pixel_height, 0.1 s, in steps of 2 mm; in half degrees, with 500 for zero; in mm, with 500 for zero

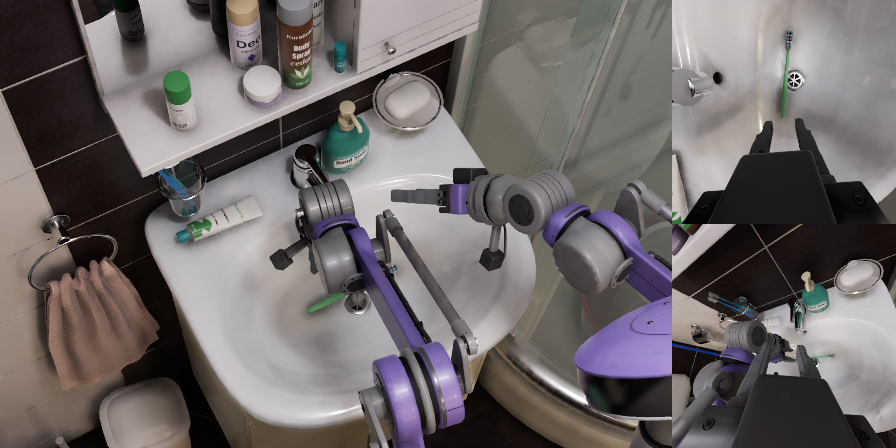R 134 1393 786, -61 67 41, 79 52 33, 36. L 12 1661 783, 0 100 0, 63 0 -78, 32. Camera 2480, 2 88 47, 100 -2 0

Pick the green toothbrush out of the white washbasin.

R408200541501502504500 L329283387499514499500
